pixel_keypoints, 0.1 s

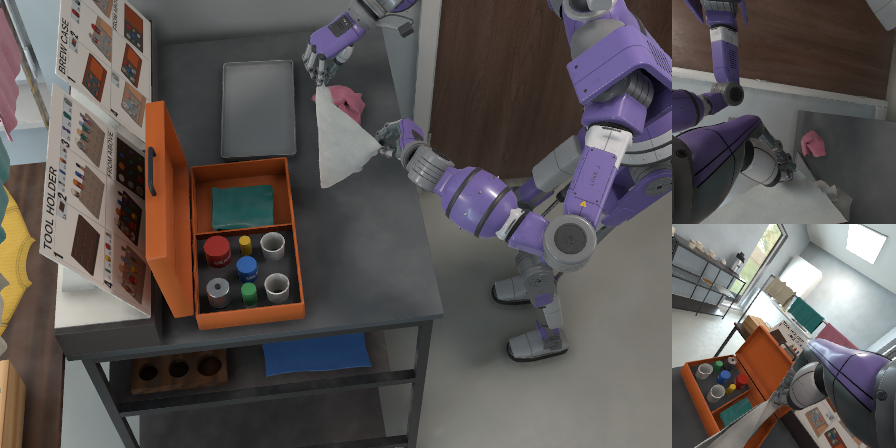R -29 -285 1852, -28 63 72, -80 26 -54, 0, tips 16 40 125, 17 52 126, 4 45 124, -13 47 121. L 104 -161 1986, -63 12 77, -33 85 -40, 0, tips 14 -41 125, 24 -47 125, 4 -49 126, -13 -47 122. Base. Camera 2507, -2 -58 -81

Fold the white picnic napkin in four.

R497224504486294503478298503t502523490i503485494m501496498 L600356491561383493563371493t503477491i495511495m500507496r500499500 B500500500
